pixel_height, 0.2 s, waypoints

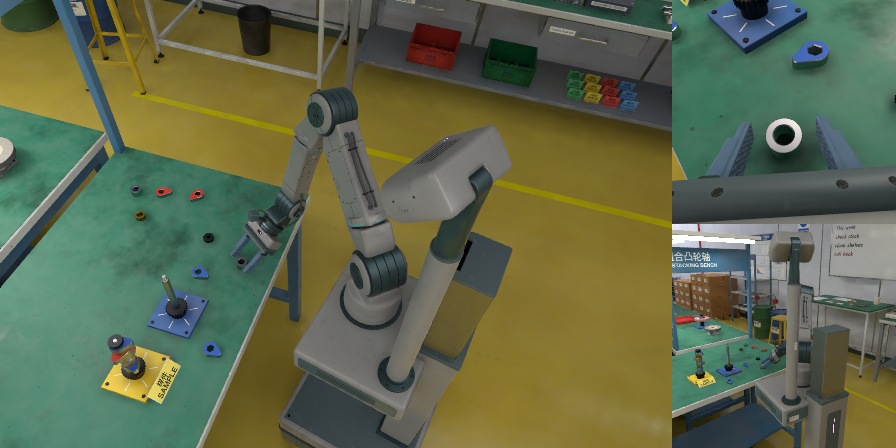R -206 1197 792, -62 62 -48, -61 1 79, 60. Base. Camera 1221, 4 79 62, 100 -6 0

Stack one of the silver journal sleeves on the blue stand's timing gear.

R241261020500500500460 B500500500
